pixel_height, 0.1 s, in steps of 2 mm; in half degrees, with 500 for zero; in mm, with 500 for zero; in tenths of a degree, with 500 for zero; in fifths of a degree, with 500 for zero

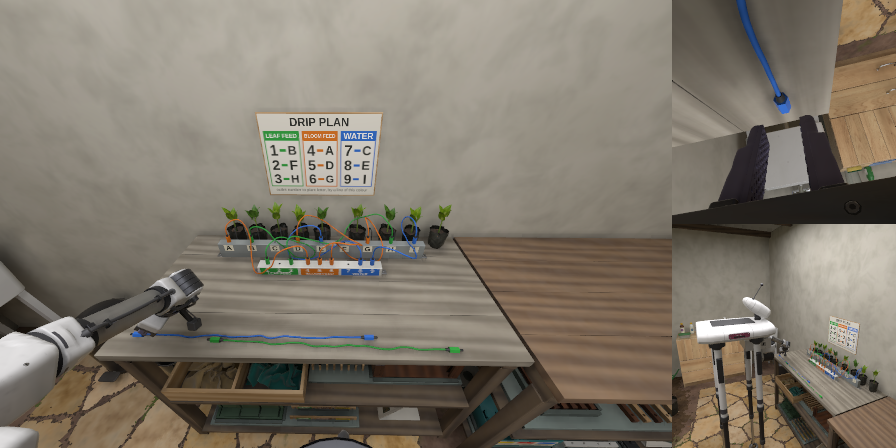R -513 574 351, -70 71 1, -2 -1 -100, 27. Base. Head 0 34. Camera 1435, 0 57 82, 100 0 0

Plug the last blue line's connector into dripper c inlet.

R144324428500500500500 B500500500 E501500
